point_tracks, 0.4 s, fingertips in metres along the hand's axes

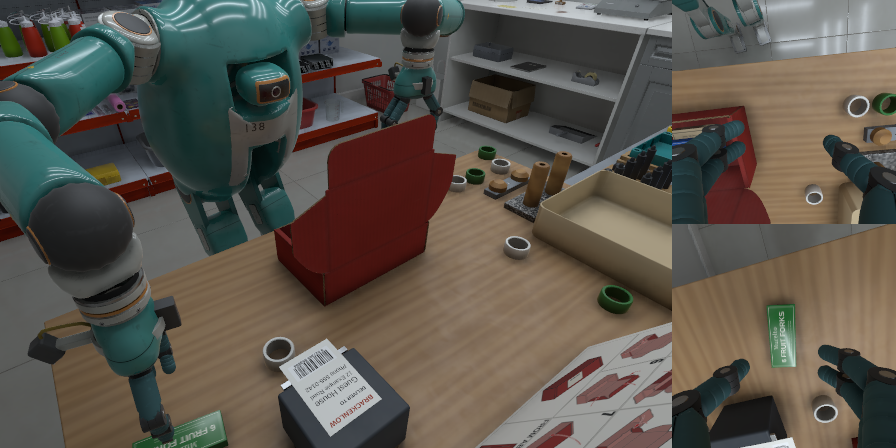R -199 195 472, 3 82 57, -40 -51 76, 68, tips 0 -43 145, 12 42 147, -12 42 147. L 160 -185 887, 2 82 57, 89 -27 35, 79, tips 0 48 146, 12 -48 147, -12 -47 147. Base. Camera 1335, -2 -82 -58
0: (126.6, 322.4, 0.404)
1: (163.3, 429.5, 0.439)
2: (156.6, 364.7, 0.506)
3 thumb: (0.000, -0.043, 0.145)
4 index: (0.012, 0.042, 0.147)
5 middle: (-0.012, 0.042, 0.147)
10: (414.9, 78.4, 0.818)
11: (428.9, 131.3, 0.905)
12: (390.4, 140.5, 0.870)
13 thumb: (0.000, 0.048, 0.146)
14 index: (0.012, -0.048, 0.147)
15 middle: (-0.012, -0.047, 0.147)
base: (0.000, 0.000, 0.000)

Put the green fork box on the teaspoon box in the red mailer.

0: (122.9, 327.9, 0.399)
1: (159.7, 436.8, 0.433)
2: (153.7, 370.3, 0.501)
10: (414.9, 78.4, 0.819)
11: (428.9, 131.3, 0.905)
12: (390.3, 140.5, 0.870)
13 thumb: (0.000, 0.049, 0.146)
14 index: (0.012, -0.047, 0.147)
